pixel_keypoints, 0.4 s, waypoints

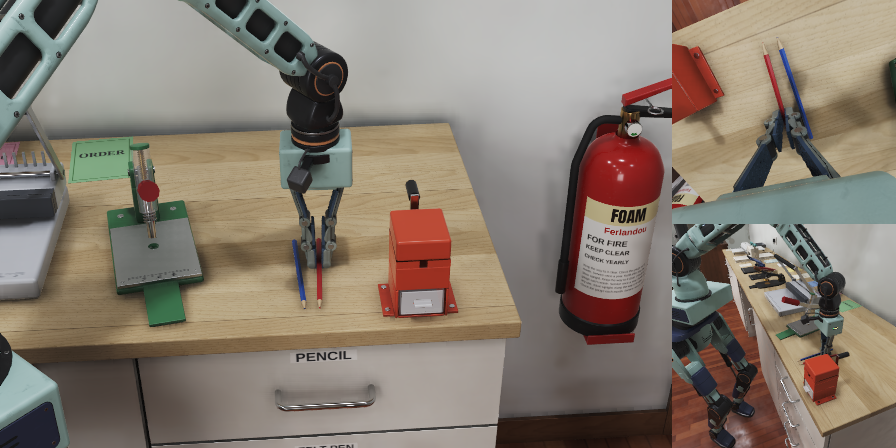R -24 40 1400, 2 84 55, -100 3 -1, 7. Camera 804, -1 -84 -54

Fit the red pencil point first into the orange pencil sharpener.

R483408470493520472477522471
